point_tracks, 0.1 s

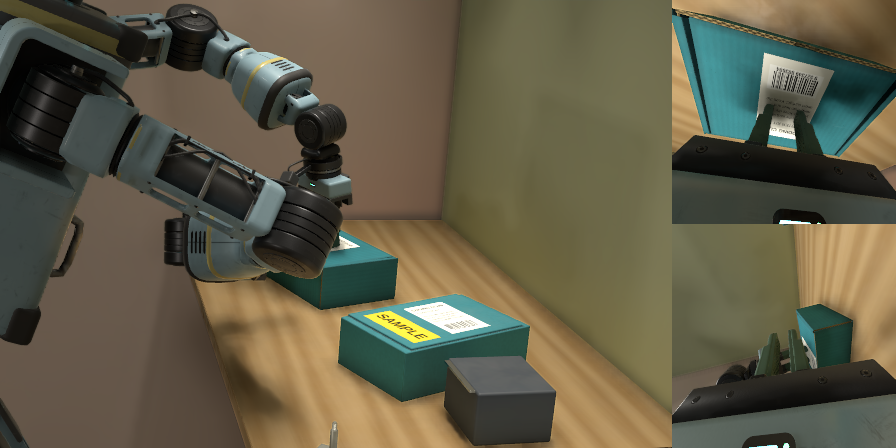R -54 32 1769, 83 2 56, -16 97 20, 14. L -15 25 1971, 6 94 34, -53 -26 81, 30. Base. Camera 1444, 7 -96 -27
0: (236.9, 241.7, 1.702)
1: (303.3, 232.5, 1.766)
2: (300.1, 252.6, 1.773)
10: (322.7, 173.7, 1.930)
11: (319.6, 233.1, 1.991)
12: (334.0, 240.5, 1.951)
base: (0.000, 0.000, 0.000)

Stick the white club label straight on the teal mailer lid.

0: (237.7, 241.7, 1.700)
1: (304.3, 232.4, 1.763)
2: (301.1, 252.5, 1.770)
10: (319.3, 169.5, 1.924)
11: (316.0, 229.4, 1.984)
12: (330.4, 236.7, 1.944)
